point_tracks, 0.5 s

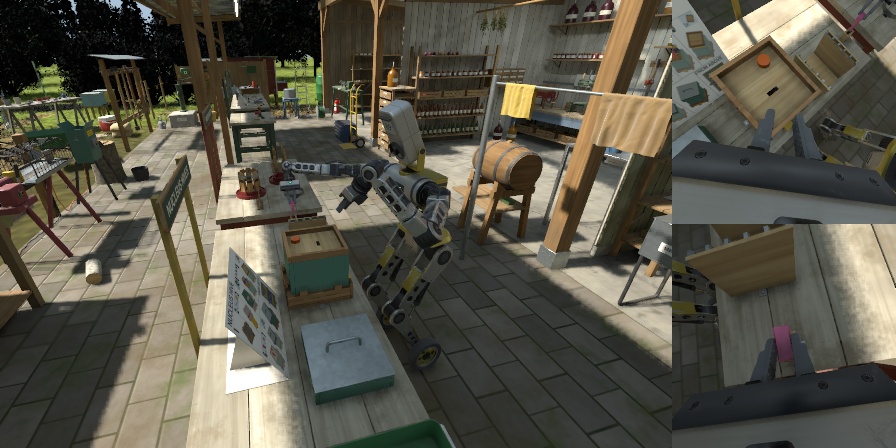R -250 -126 1879, 16 98 -12, -97 13 -22, 21. L 24 -61 1223, -46 54 70, 62 -37 69, 26. Base. Camera 901, -1 -89 -46
0: (288.3, 180.7, 1.893)
1: (294.9, 200.5, 1.883)
2: (287.7, 201.4, 1.874)
10: (357.9, 186.6, 1.139)
11: (345.2, 204.5, 1.239)
12: (337.7, 208.7, 1.208)
base: (0.000, 0.000, 0.000)

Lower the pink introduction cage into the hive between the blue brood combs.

0: (288.3, 179.2, 1.877)
1: (294.6, 199.2, 1.867)
2: (288.0, 200.0, 1.859)
10: (357.9, 186.6, 1.139)
11: (345.2, 204.5, 1.239)
12: (337.6, 208.7, 1.207)
